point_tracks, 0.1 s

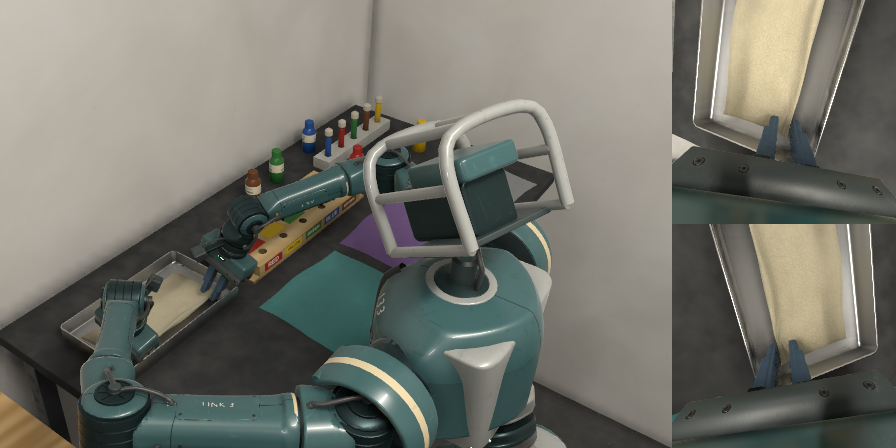R -253 134 1518, -42 72 55, -76 -61 22, 17. L -380 232 1373, -20 53 82, 76 61 -22, 17. Base. Camera 1031, 4 -81 -58
0: (230.4, 247.5, 1.452)
1: (216.8, 295.1, 1.514)
2: (203.4, 283.5, 1.522)
10: (125.3, 321.9, 1.274)
11: (134.7, 356.3, 1.369)
12: (120.5, 343.1, 1.377)
base: (0.000, 0.000, 0.000)

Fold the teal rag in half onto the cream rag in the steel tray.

0: (230.9, 246.7, 1.449)
1: (217.2, 294.3, 1.511)
2: (203.9, 282.7, 1.520)
10: (126.0, 320.8, 1.272)
11: (135.3, 355.4, 1.367)
12: (121.1, 342.1, 1.375)
